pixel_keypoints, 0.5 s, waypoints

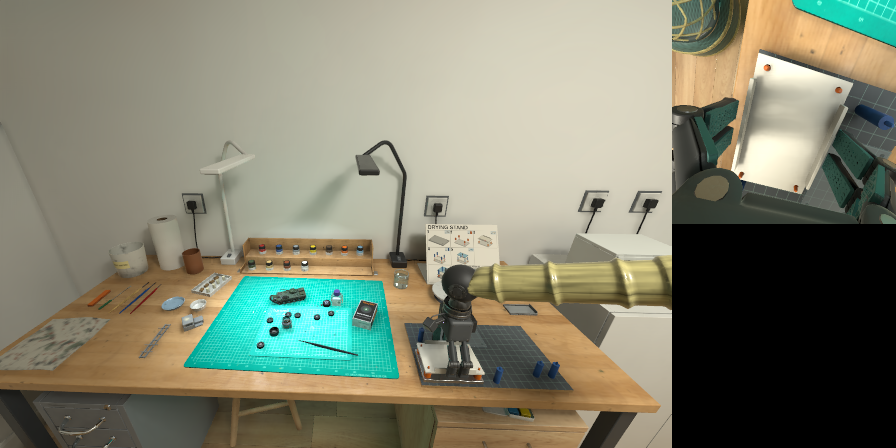R 301 354 703, 2 93 37, 4 -37 93, 105. Base. Camera 647, 0 -93 -38

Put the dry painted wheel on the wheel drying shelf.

R619629485 B501500500
